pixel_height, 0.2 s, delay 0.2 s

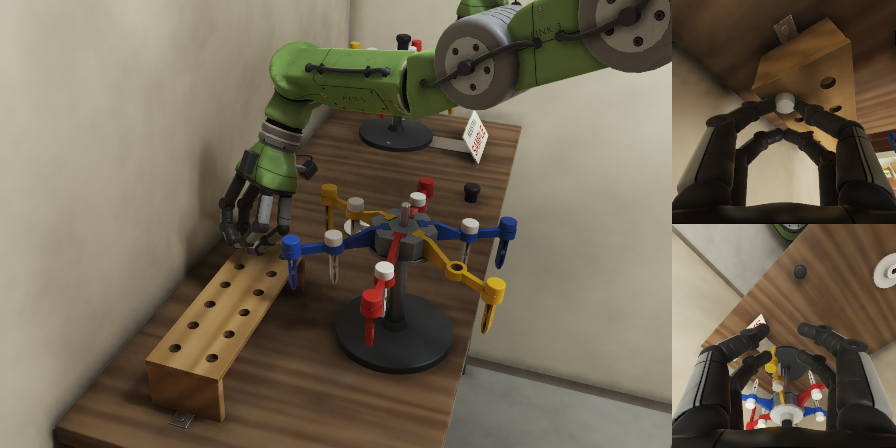R 274 413 1245, 0 100 0, -86 0 -51, 29, tips 18 -23 146, 18 23 146, -18 23 146, -18 -23 147. L -118 551 839, -31 91 -28, 66 0 -75, 17, tips 18 17 145, 18 -16 145, -18 -7 142, -18 6 142. Base. Camera 647, 2 52 85, 100 -3 0

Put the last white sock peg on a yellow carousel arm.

R474066234500500500499t500500500i500500500m500500500r500500500 L243211146500500500485t500494499i500508498m500498502r500502502 B500500500
